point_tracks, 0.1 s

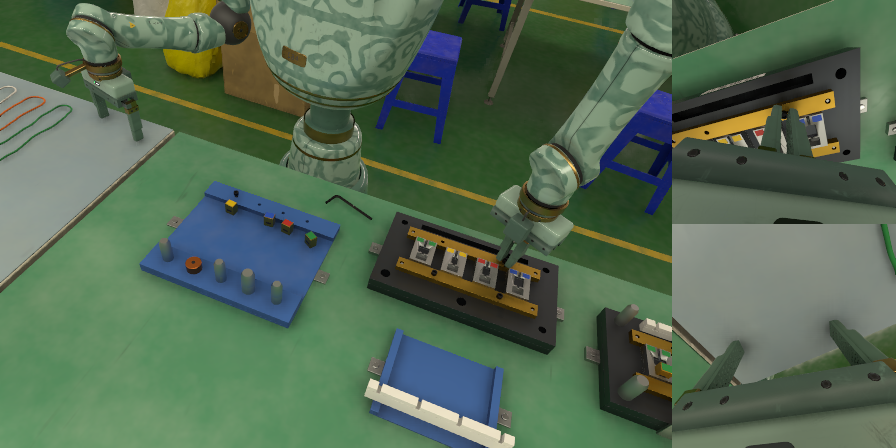R -476 -222 1007, -11 68 73, -80 -50 35, 110. L 301 57 800, -10 68 73, 64 61 -47, 8. Base. Camera 644, 11 -68 -73
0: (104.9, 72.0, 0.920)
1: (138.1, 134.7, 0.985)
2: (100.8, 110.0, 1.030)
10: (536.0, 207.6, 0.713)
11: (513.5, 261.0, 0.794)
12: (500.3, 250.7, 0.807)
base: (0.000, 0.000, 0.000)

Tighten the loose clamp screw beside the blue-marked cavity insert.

10: (535.9, 207.9, 0.713)
11: (516.4, 262.5, 0.793)
12: (497.1, 250.0, 0.808)
